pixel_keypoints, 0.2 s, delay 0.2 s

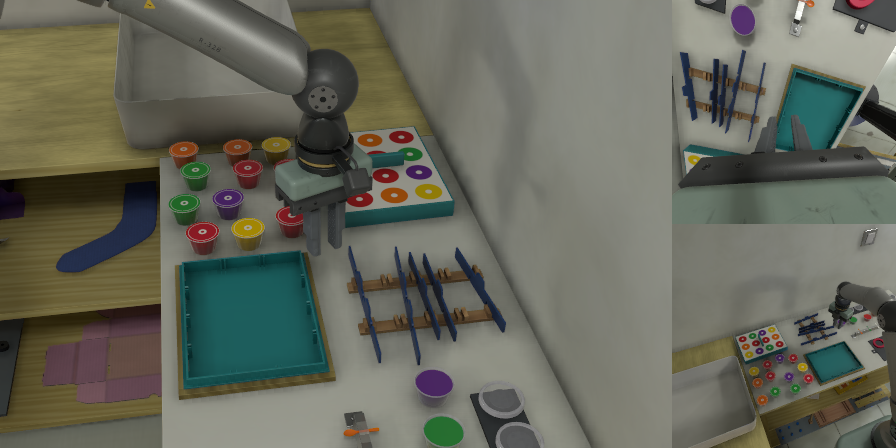R -15 22 1083, -1 80 60, -86 30 -41, 20. Camera 843, 1 -80 -60

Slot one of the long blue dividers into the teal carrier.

R522408559535517550506522559
